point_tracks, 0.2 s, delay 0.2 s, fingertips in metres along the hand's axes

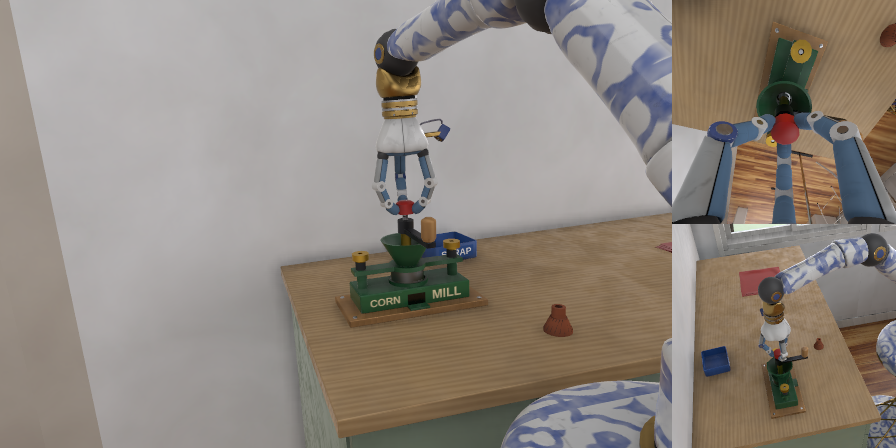R 118 -33 889, 8 97 23, -3 24 -97, 24, tips 0 -20 146, 19 11 146, -17 10 146. Base. Camera 369, -8 -97 -23
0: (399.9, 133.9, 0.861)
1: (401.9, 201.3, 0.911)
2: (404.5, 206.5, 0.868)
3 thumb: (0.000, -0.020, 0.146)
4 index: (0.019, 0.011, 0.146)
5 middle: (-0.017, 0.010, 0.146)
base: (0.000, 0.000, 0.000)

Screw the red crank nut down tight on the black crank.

0: (400.0, 137.5, 0.863)
1: (402.3, 205.5, 0.905)
2: (404.1, 209.0, 0.877)
3 thumb: (0.000, -0.007, 0.140)
4 index: (0.002, 0.000, 0.138)
5 middle: (-0.002, 0.002, 0.139)
